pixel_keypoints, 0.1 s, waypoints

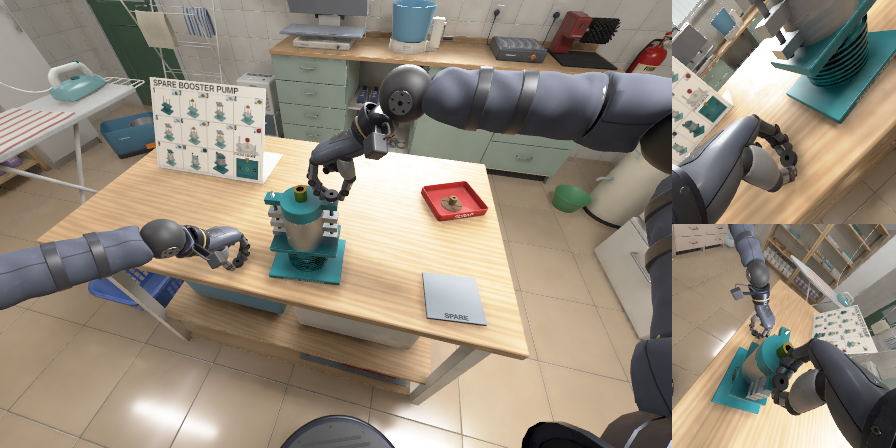R -9 -61 522, -1 67 74, -96 -22 19, 20, tips 15 28 124, 24 63 125, 6 64 125, -10 43 56, -22 42 51. L -257 95 685, 0 67 74, -46 66 -60, 23, tips 15 -26 125, 24 -64 125, 6 -64 125, -10 -40 66, -21 -39 59. Base. Head -6 48. Camera 587, 0 -67 -74

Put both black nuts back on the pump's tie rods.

R494370499500455502488451497t501510498i499496499m500494498r500499500l500500500 L387508499398558507405547492t501488497i499505498m500503498r500500498l500500498 B500500500
